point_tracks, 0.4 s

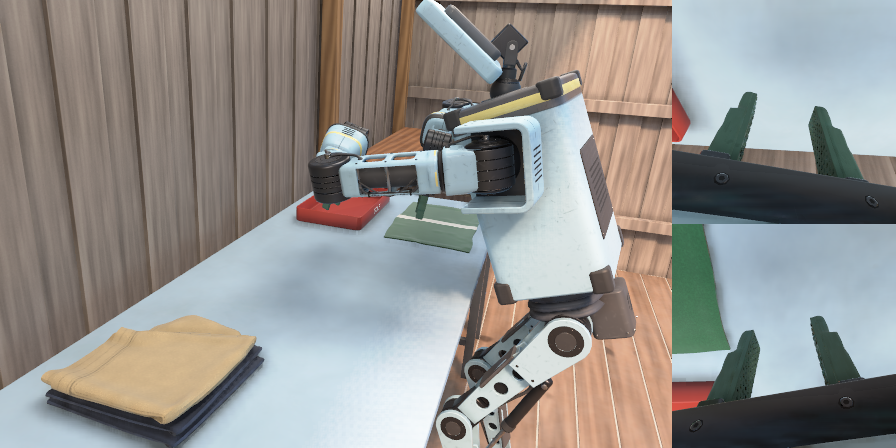R 246 -35 1600, -18 92 36, -13 34 -93, 45. L -12 -62 1575, -28 84 47, -54 26 -80, 46. Base. Camera 636, 4 -94 -34
0: (428.7, 172.3, 1.557)
1: (418.5, 207.6, 1.630)
2: (418.8, 214.6, 1.569)
10: (343.0, 165.0, 1.519)
11: (324.6, 204.4, 1.549)
12: (337.2, 199.2, 1.601)
base: (0.000, 0.000, 0.000)

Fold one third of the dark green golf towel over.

0: (429.0, 172.3, 1.557)
1: (418.8, 207.5, 1.630)
2: (419.1, 214.5, 1.569)
10: (343.1, 164.9, 1.519)
11: (324.8, 204.3, 1.549)
12: (337.3, 199.1, 1.601)
base: (0.006, -0.060, -0.044)
